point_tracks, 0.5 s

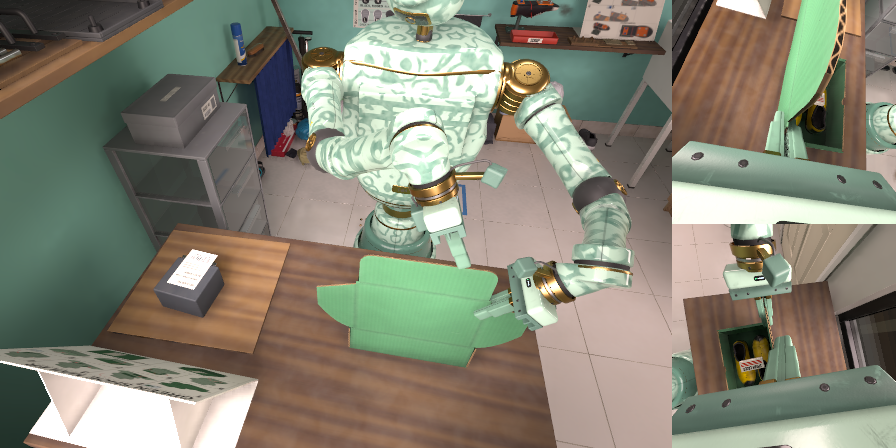R 202 56 612, 43 82 39, -18 50 -85, 0. L 271 161 711, -63 47 62, 19 -68 71, 3. Base. Camera 838, -1 -71 -70
0: (436.8, 194.7, 0.566)
1: (460.6, 254.7, 0.621)
2: (461.8, 261.9, 0.604)
10: (543.7, 286.2, 0.636)
11: (480.6, 304.7, 0.719)
12: (481.5, 314.9, 0.703)
base: (0.000, 0.000, 0.000)

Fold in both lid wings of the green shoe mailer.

0: (435.6, 209.6, 0.607)
1: (458.2, 265.3, 0.660)
2: (459.2, 272.2, 0.643)
10: (543.5, 286.4, 0.636)
11: (480.6, 305.2, 0.718)
12: (481.4, 314.5, 0.704)
